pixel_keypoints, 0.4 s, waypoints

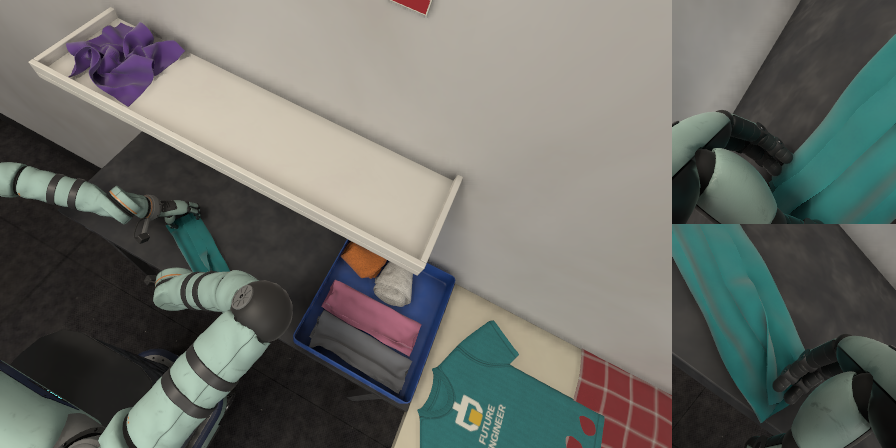R -332 181 923, -27 62 74, 51 -55 65, 39, tips 13 13 104, 18 66 106, 3 65 106. L -430 -9 1032, -5 41 91, -84 48 -26, 49, tips 13 -8 104, 18 -70 105, 3 -70 105. Base. Camera 1776, 12 -45 -89

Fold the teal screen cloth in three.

R363568466363613485378580482t500499500i500501500m500501500 L335466502341503502361488501t500500500i500500500m500501500 B500501500
